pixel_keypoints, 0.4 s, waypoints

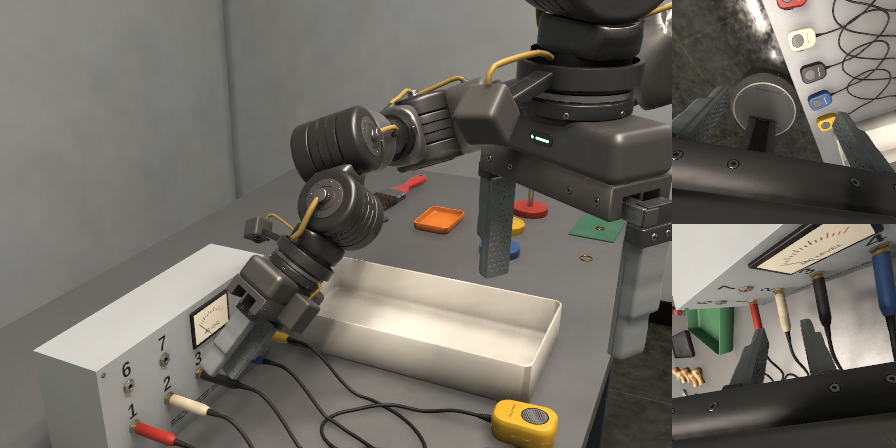R -120 151 792, -61 79 4, 39 25 89, 35. L 142 45 476, 1 93 38, -46 -33 82, 110. Camera 535, -1 -93 -38

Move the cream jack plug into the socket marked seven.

R446594501368722505391727497 L737329500
